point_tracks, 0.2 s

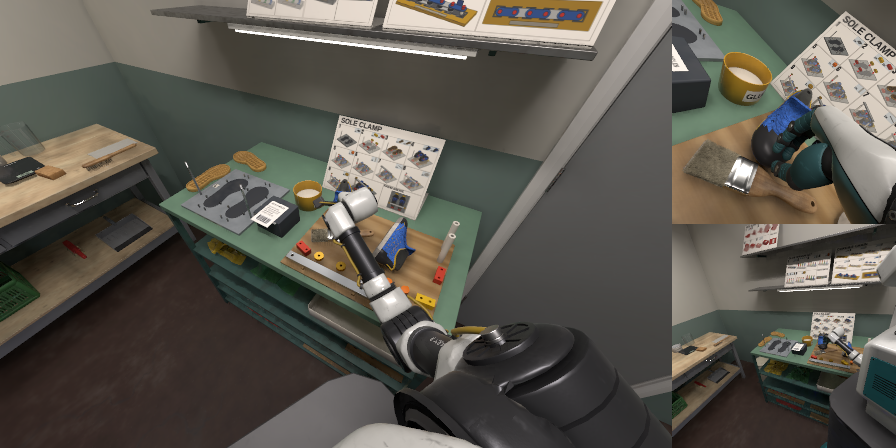R 17 -23 828, -14 57 81, -2 -82 57, 7, tips 15 37 125, 24 60 126, 6 58 125, -10 40 66, -21 39 59. Base. Head -30 45. Camera 670, 0 -70 -71
0: (346.4, 192.1, 0.731)
1: (340.2, 219.6, 0.820)
2: (340.0, 213.0, 0.836)
3: (0.015, 0.037, 0.125)
4: (0.024, 0.060, 0.126)
5: (0.006, 0.058, 0.125)
6: (-0.010, 0.040, 0.066)
7: (-0.021, 0.039, 0.059)
base: (0.000, 0.000, 0.000)
head: (-0.524, 0.785)

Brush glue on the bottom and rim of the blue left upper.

0: (347.0, 192.1, 0.731)
1: (340.7, 218.7, 0.822)
2: (340.6, 213.9, 0.833)
3: (0.015, 0.043, 0.125)
4: (0.024, 0.053, 0.126)
5: (0.006, 0.054, 0.125)
head: (-0.522, 0.784)
